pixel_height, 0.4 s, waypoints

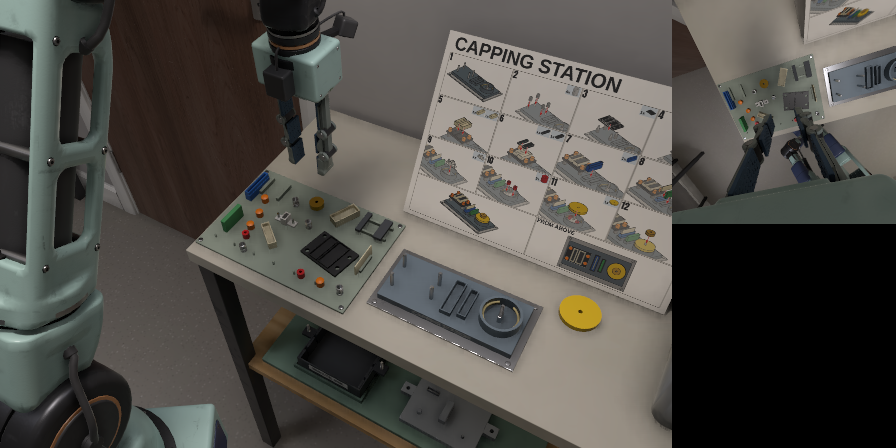R -75 590 671, 0 100 0, 83 0 -55, 38. Base. Camera 775, -5 74 67, 100 6 0

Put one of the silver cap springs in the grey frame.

R323197175500507501479 B500500500
